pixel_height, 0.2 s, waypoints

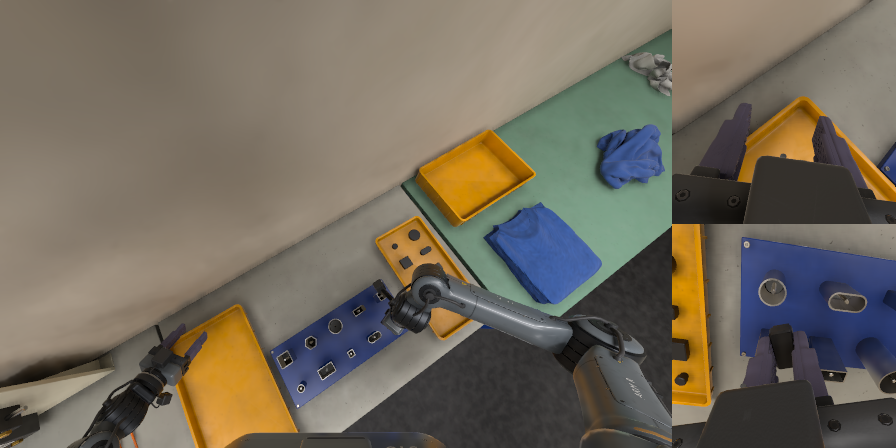R 166 819 28, 0 100 1, -64 1 -77, 19. L -405 800 -22, 25 62 75, 95 0 -31, 59. Base. Head 0 69. Camera 971, 0 93 36, 100 0 0

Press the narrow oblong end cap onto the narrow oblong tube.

R384313152500482500481 L191333170500500500500 B500500500
